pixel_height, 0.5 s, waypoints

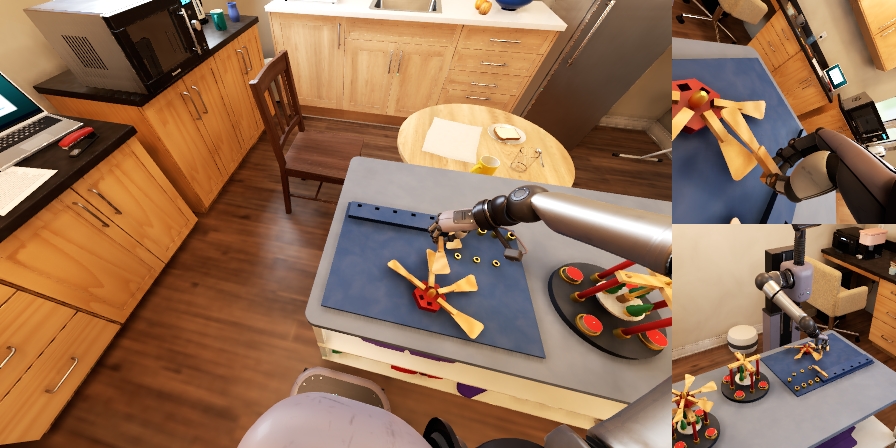R 264 511 328, 4 99 14, -97 0 25, 7, tips 12 29 104, 20 48 105, 5 48 105, -8 37 47. Base. Camera 605, 0 81 59, 100 0 0

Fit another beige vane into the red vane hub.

R440286097502497500493t501516494i499492497m500492496r500500500 B500500500
